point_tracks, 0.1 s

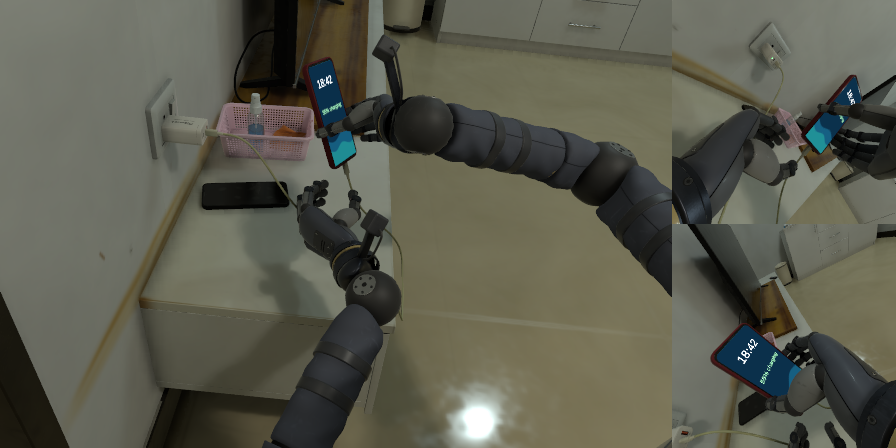R 4 -162 841, -78 10 61, 51 -45 73, 72, tips 14 4 124, 21 91 125, 4 91 126, -11 86 121, -28 87 109. L 2 -50 844, 27 -57 78, 96 24 -15, 33, tips 15 -23 124, 21 -71 125, 4 -71 125, -12 -72 121, -28 -74 109. Camera 983, 9 -78 -62
0: (401.9, 103.4, 0.768)
1: (322.2, 131.1, 0.808)
2: (351.5, 113.0, 0.875)
3: (0.014, 0.004, 0.124)
4: (0.021, 0.091, 0.125)
5: (0.004, 0.091, 0.126)
6: (-0.011, 0.086, 0.121)
7: (-0.028, 0.087, 0.109)
10: (314.0, 235.4, 0.751)
11: (352.3, 195.4, 0.840)
12: (320.7, 187.8, 0.848)
13: (0.015, -0.023, 0.124)
14: (0.021, -0.071, 0.125)
15: (0.004, -0.071, 0.125)
16: (-0.012, -0.072, 0.121)
17: (-0.028, -0.074, 0.109)

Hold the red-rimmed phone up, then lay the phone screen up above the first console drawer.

0: (402.2, 102.9, 0.767)
1: (324.9, 129.0, 0.812)
2: (349.4, 113.8, 0.869)
3: (0.019, 0.063, 0.107)
4: (0.021, 0.056, 0.121)
5: (0.005, 0.070, 0.122)
6: (-0.011, 0.080, 0.121)
10: (314.6, 235.3, 0.750)
11: (353.0, 195.4, 0.840)
12: (321.2, 187.6, 0.848)
